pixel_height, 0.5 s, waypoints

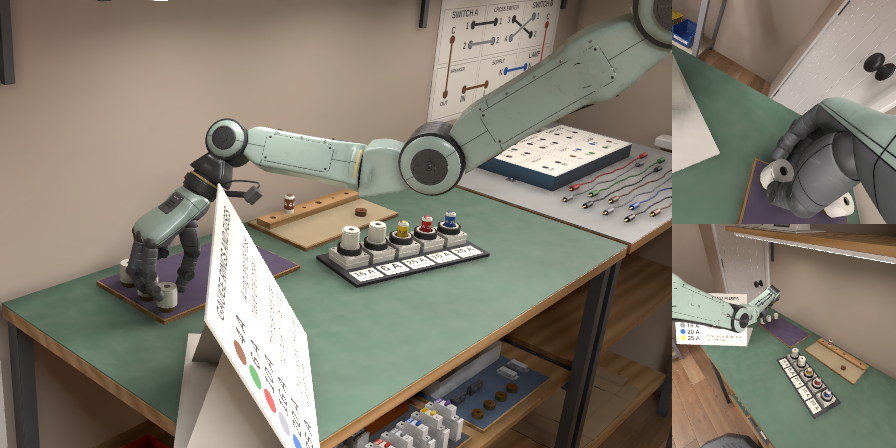R -229 669 1291, 0 100 0, -81 0 -59, 25, tips 19 33 148, 31 77 150, 8 78 149, -13 49 73. Base. Camera 723, 3 38 92, 100 -8 0

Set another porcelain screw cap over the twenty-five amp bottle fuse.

R170265089500500500485t502517495i498490497m500491497r500501496 B500500500
